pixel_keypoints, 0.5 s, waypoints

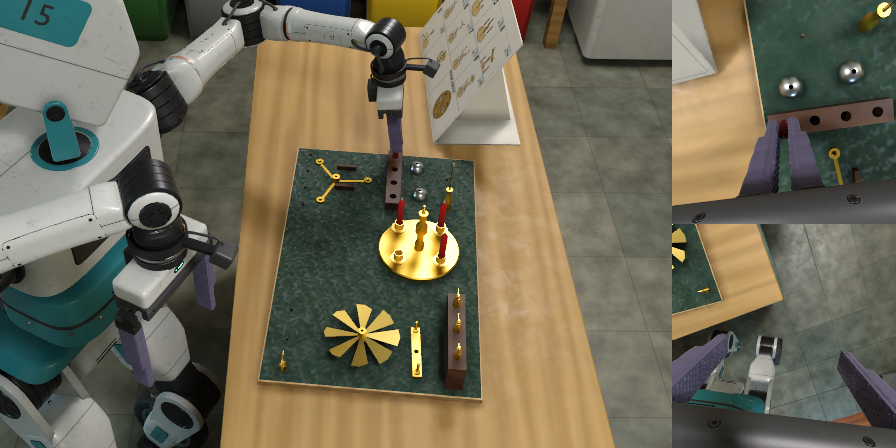R -208 146 1156, -2 69 72, -47 63 -62, 128. L 125 -167 1840, 13 69 71, -9 72 -69, 11. Base. Camera 2137, 2 -69 -72

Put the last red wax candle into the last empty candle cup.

L545295469551372471551360469 B500500500
